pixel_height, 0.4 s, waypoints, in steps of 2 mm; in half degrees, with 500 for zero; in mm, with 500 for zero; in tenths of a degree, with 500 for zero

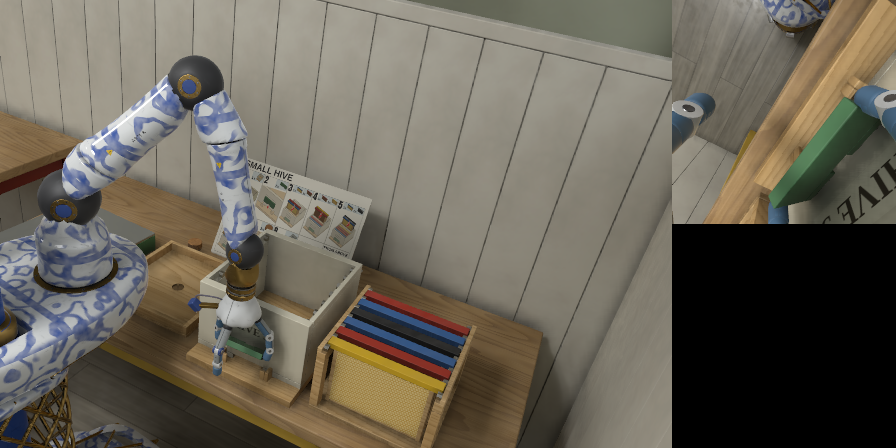R -94 884 963, -1 100 -6, 42 5 90, 116, tips 0 -64 148, 60 29 146, -61 29 146. Base. Camera 1714, 7 49 87, 99 -14 0

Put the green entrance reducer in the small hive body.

R236347418513500495485i487498502m514498501 B500500500
